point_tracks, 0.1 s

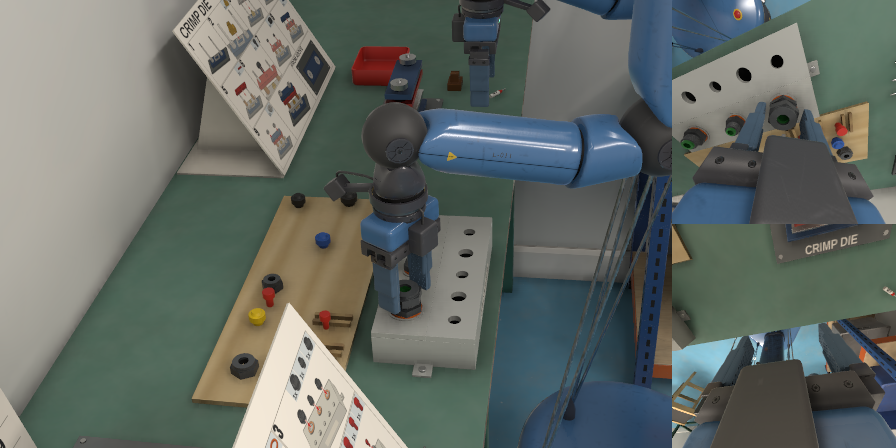R 235 -224 1609, 8 83 55, 21 -56 80, 94. L 87 83 1274, 9 83 56, -68 46 -58, 50. Base. Camera 857, -8 -83 -55
0: (481.5, 12.1, 1.542)
1: (478.5, 99.3, 1.563)
2: (484.9, 67.4, 1.654)
10: (398.5, 209.7, 1.207)
11: (385.8, 302.7, 1.254)
12: (421.1, 275.0, 1.294)
base: (0.000, 0.000, 0.000)

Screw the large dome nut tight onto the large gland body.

0: (481.4, 12.2, 1.542)
1: (478.4, 99.3, 1.563)
2: (484.8, 67.4, 1.654)
10: (398.4, 209.2, 1.207)
11: (395.9, 294.2, 1.265)
12: (411.2, 282.2, 1.282)
